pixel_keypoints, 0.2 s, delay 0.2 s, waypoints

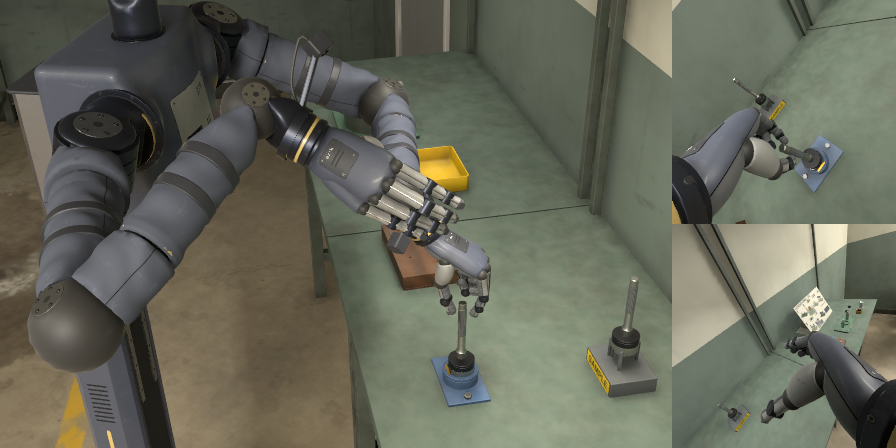R 105 -44 1042, 75 29 59, 46 42 -79, 96, tips 15 -12 123, 21 106 124, 4 106 125, -13 107 122, -28 104 102. L 204 136 1415, 5 85 52, -96 -9 25, 10, tips 15 -29 125, 15 -65 125, 6 -43 74, -10 -40 66, -21 -39 60. Base. Camera 1023, -5 -85 -53

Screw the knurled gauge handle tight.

R512393500 L626532500615630493633620507t501500500i501501500m500500500r500500499l500500499 B500500500
